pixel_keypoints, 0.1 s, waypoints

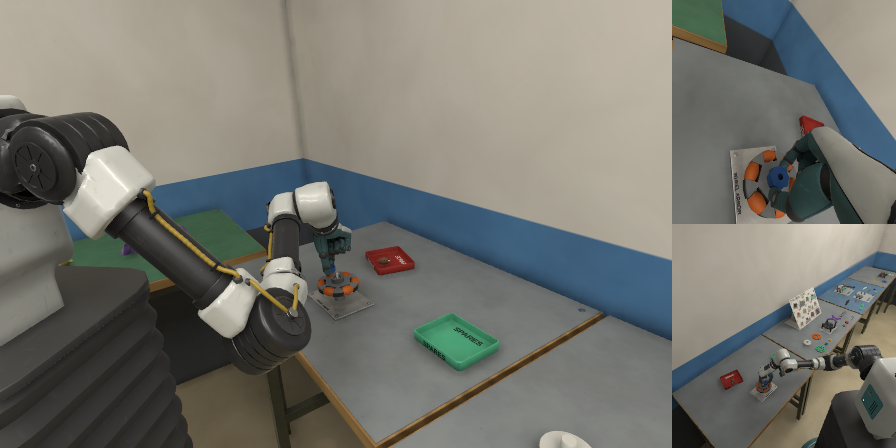R -15 102 972, 9 94 34, 20 -35 91, 14, tips 15 26 124, 15 66 126, 7 45 64, -10 42 57, -22 41 51. Base. Camera 526, -9 -94 -34

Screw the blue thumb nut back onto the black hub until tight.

R495492515498563522500558508t501513497i502486496m500500500r500500499l501499500 B500500500
